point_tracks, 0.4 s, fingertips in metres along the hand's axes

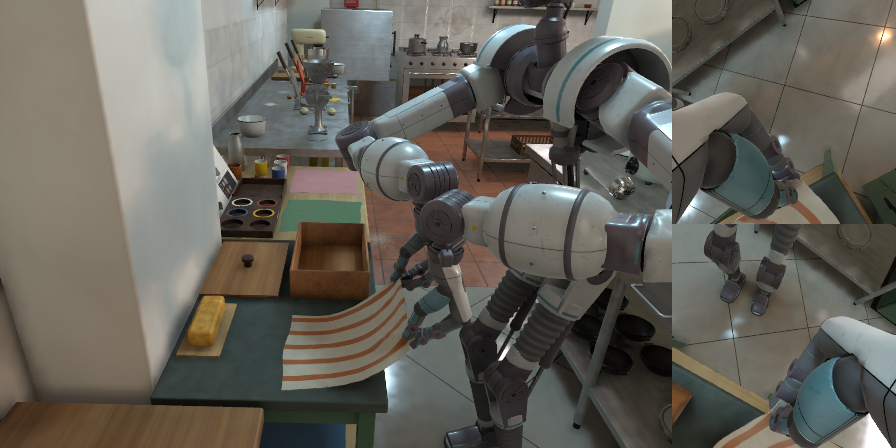R 155 128 1137, -61 71 34, 79 56 25, 0, tips 21 43 153, 30 59 154, 7 57 152. L 154 217 951, -62 71 34, -78 -56 -26, 0, tips 21 -46 154, 31 -60 154, 6 -57 153. Camera 727, 2 -90 -43
0: (437.3, 241.8, 1.096)
1: (398.6, 275.9, 1.134)
2: (405.2, 280.5, 1.139)
3 thumb: (0.021, 0.043, 0.153)
4 index: (0.030, 0.059, 0.154)
5 middle: (0.007, 0.057, 0.152)
10: (458.3, 294.5, 0.910)
11: (410.7, 332.7, 0.948)
12: (418.3, 337.9, 0.954)
13 thumb: (0.021, -0.046, 0.154)
14 index: (0.031, -0.060, 0.154)
15 middle: (0.006, -0.057, 0.153)

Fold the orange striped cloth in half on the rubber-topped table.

0: (448.7, 198.4, 1.048)
1: (413.0, 239.3, 1.092)
2: (420.4, 243.4, 1.096)
3 thumb: (0.025, 0.074, 0.141)
4 index: (0.028, 0.041, 0.145)
5 middle: (0.007, 0.051, 0.149)
10: (472.5, 244.5, 0.864)
11: (427.7, 291.1, 0.907)
12: (436.5, 295.9, 0.911)
13 thumb: (0.025, -0.078, 0.140)
14 index: (0.028, -0.041, 0.145)
15 middle: (0.007, -0.050, 0.149)
